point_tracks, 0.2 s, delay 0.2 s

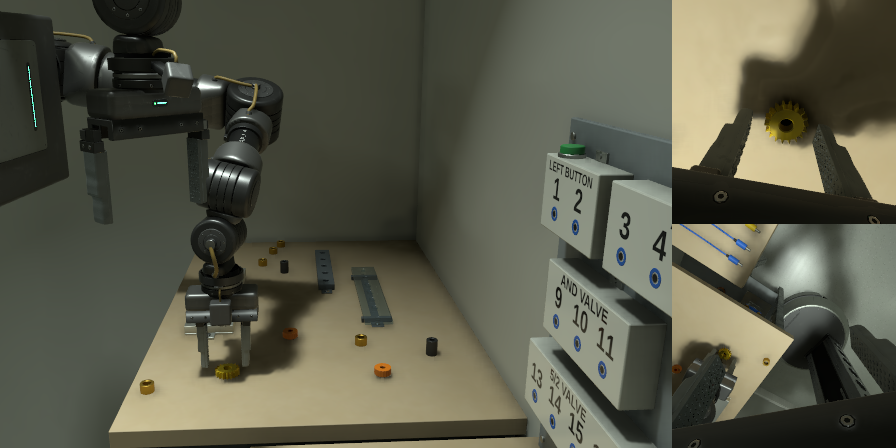R -198 -25 689, -1 96 27, -64 20 -74, 110. L -180 219 1034, 0 96 27, 100 -2 8, 54. Base. Camera 517, 0 -96 -27
0: (144.4, 87.5, 0.657)
1: (200.2, 190.4, 0.737)
2: (97.8, 211.4, 0.640)
10: (221.1, 288.3, 1.002)
11: (247.3, 356.2, 1.037)
12: (201.4, 357.8, 1.031)
base: (0.000, 0.000, 0.000)

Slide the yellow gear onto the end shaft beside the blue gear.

0: (144.4, 87.4, 0.657)
1: (200.2, 190.3, 0.737)
2: (97.8, 211.3, 0.641)
10: (222.3, 297.0, 1.003)
11: (248.4, 364.2, 1.040)
12: (202.5, 366.5, 1.032)
